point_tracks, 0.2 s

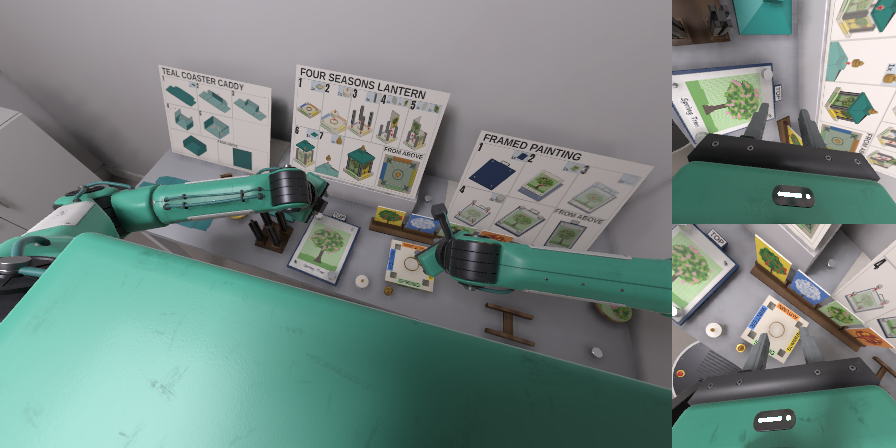R 227 61 652, -1 0 100, 86 -51 1, 45. L -46 -58 726, 21 4 98, 50 -86 -7, 45. Base. Camera 772, 0 -50 -87
0: (449.4, 253.2, 0.532)
1: (416.5, 254.5, 0.651)
2: (439.0, 240.9, 0.652)
10: (303.7, 195.6, 0.609)
11: (324.1, 191.5, 0.723)
12: (312.3, 212.1, 0.728)
base: (0.000, 0.000, 0.000)

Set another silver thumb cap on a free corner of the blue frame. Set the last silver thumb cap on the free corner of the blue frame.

0: (449.0, 252.7, 0.532)
1: (416.2, 254.1, 0.652)
2: (438.7, 240.5, 0.653)
10: (303.7, 195.4, 0.610)
11: (324.1, 191.3, 0.724)
12: (312.3, 211.9, 0.729)
base: (-0.002, 0.014, -0.104)
